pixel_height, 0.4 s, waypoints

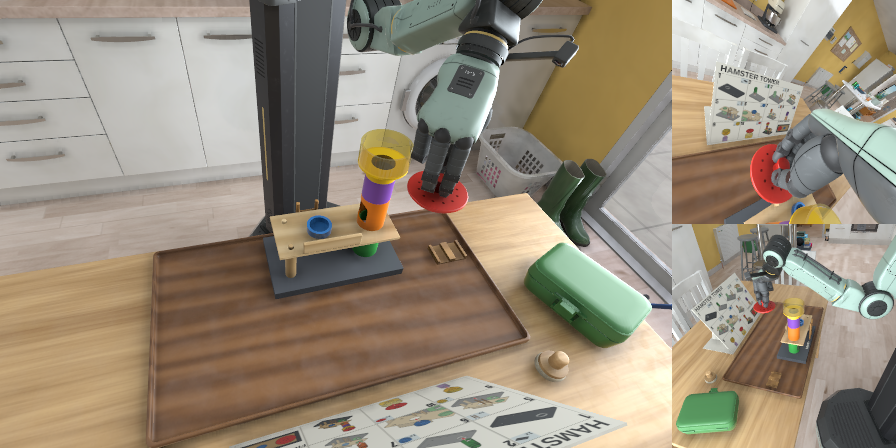R 189 341 423, 0 100 -1, -51 -1 -86, 8, tips 20 41 149, 31 68 150, 9 68 150, -13 51 67. Base. Camera 659, 6 73 68, 100 -9 0

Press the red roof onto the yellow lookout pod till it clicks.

R413122368502497500492t502517495i498490497m499491496r500500500 B500500500
